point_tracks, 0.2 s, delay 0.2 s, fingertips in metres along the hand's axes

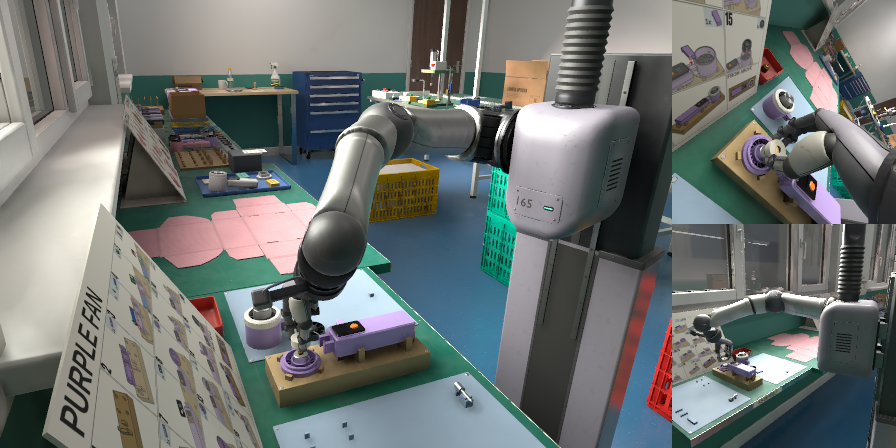R -51 156 652, 0 94 35, -38 -32 87, 19, tips 14 22 104, 20 52 106, 6 54 105, -8 36 46. Base. Camera 448, 1 -94 -35
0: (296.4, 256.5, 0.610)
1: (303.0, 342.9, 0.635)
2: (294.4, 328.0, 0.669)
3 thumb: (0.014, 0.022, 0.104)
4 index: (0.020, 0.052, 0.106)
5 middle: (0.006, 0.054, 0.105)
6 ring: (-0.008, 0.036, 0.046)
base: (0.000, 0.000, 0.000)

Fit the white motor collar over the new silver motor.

0: (295.6, 262.3, 0.615)
1: (300.5, 344.7, 0.646)
2: (295.3, 335.6, 0.667)
3 thumb: (0.015, 0.043, 0.097)
4 index: (0.018, 0.040, 0.102)
5 middle: (0.005, 0.045, 0.101)
